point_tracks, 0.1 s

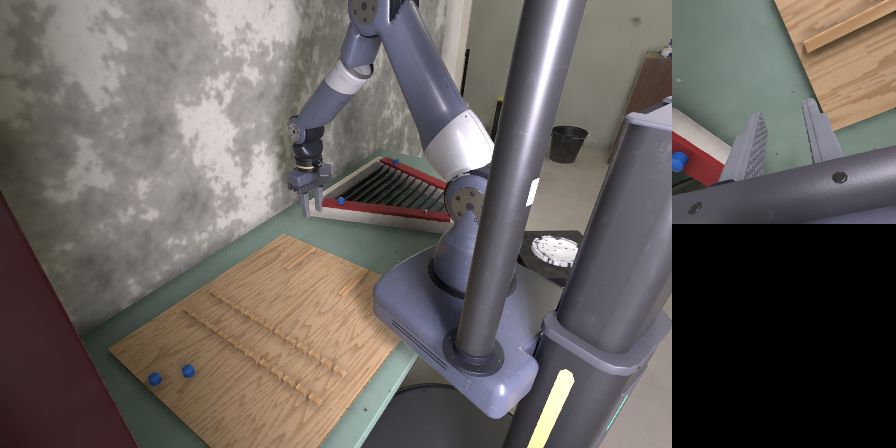R -63 -38 1037, 4 85 53, -72 39 -58, 33. Base. Camera 615, -3 -85 -53
0: (308.2, 167.1, 0.974)
1: (318.9, 205.0, 1.053)
2: (303.9, 212.3, 1.022)
base: (0.000, 0.000, 0.000)

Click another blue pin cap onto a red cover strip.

0: (295.7, 175.8, 0.935)
1: (307.6, 214.7, 1.014)
2: (291.6, 222.5, 0.983)
